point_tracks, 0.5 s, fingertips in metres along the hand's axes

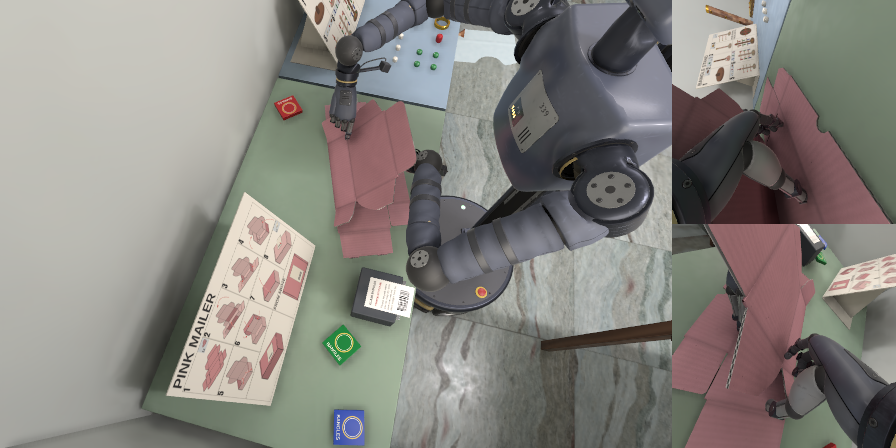R 37 -309 1113, -2 24 97, -9 97 -24, 47, tips 15 4 123, 15 90 124, 6 43 74, -10 40 66, -22 39 60. L 124 -185 1117, -59 34 73, 11 93 -35, 96, tips 15 13 123, 21 -106 124, 4 -106 125, -12 -107 122, -28 -104 102. Base. Camera 973, 1 -39 -92
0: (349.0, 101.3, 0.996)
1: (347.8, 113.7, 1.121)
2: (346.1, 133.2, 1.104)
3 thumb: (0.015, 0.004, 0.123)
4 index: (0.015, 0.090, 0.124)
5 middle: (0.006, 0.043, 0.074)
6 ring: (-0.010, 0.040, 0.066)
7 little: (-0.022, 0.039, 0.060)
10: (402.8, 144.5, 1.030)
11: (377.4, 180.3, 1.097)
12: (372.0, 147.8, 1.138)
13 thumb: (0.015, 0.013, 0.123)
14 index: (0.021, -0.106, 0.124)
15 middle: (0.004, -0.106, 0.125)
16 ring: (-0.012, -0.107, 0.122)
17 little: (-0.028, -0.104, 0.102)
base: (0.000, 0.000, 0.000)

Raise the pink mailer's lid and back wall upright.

0: (337.7, 95.9, 0.963)
1: (339.3, 105.7, 1.086)
2: (337.2, 125.7, 1.077)
3 thumb: (0.015, 0.005, 0.123)
4 index: (0.021, 0.085, 0.124)
5 middle: (0.006, 0.043, 0.073)
6 ring: (-0.010, 0.040, 0.065)
7 little: (-0.021, 0.039, 0.060)
10: (400.7, 148.7, 1.047)
11: (376.4, 183.6, 1.114)
12: (371.3, 153.9, 1.155)
13 thumb: (0.029, -0.004, 0.127)
14 index: (0.031, -0.090, 0.127)
